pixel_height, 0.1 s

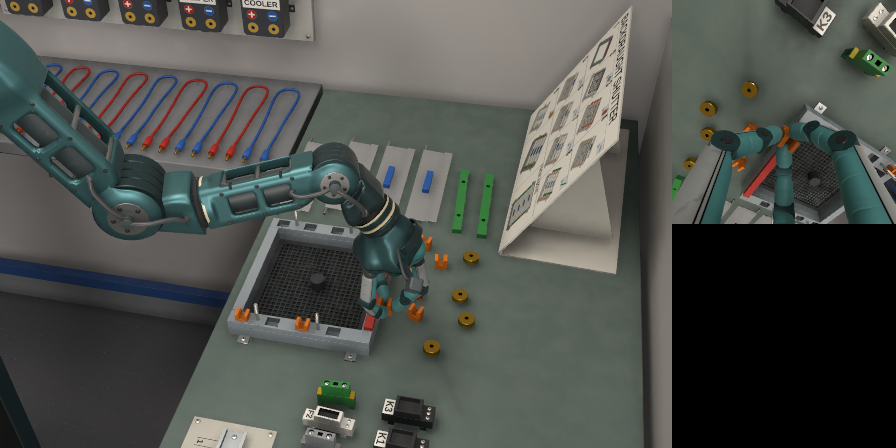R 42 927 886, 1 100 0, -98 1 19, 12, tips 0 -11 150, 14 8 152, -14 8 152. Base. Camera 1022, -2 66 75, 100 4 0

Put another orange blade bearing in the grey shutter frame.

R354294104500502501488t500501499i492495496m508496496 B500500500
